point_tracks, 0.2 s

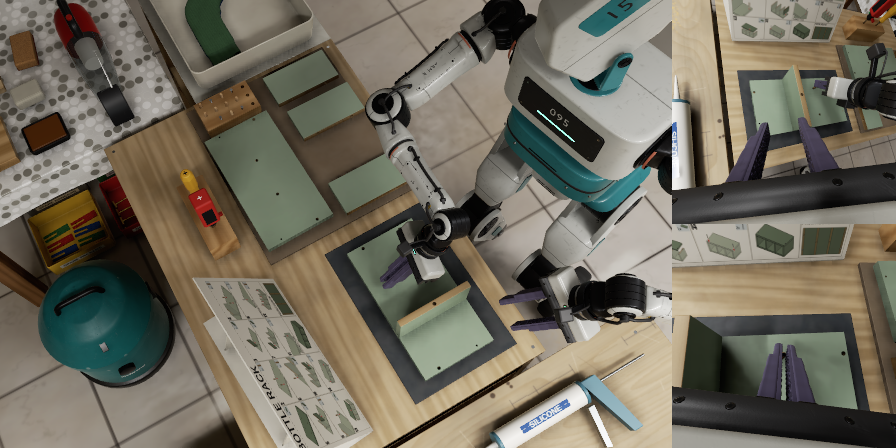R 118 129 1641, -43 50 75, -33 -86 38, 6. L 347 174 1414, -52 21 83, -42 -91 -3, 44. Base. Camera 1628, -5 -39 -92
0: (414.3, 255.4, 1.551)
1: (389.1, 285.0, 1.636)
2: (385.1, 274.6, 1.646)
10: (559.6, 304.7, 1.314)
11: (505.4, 297.0, 1.412)
12: (518.8, 326.5, 1.415)
base: (0.000, 0.000, 0.000)

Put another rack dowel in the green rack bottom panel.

0: (413.7, 256.5, 1.559)
1: (388.2, 284.7, 1.645)
2: (385.1, 276.9, 1.653)
10: (559.6, 304.6, 1.314)
11: (505.4, 296.9, 1.412)
12: (518.8, 326.4, 1.415)
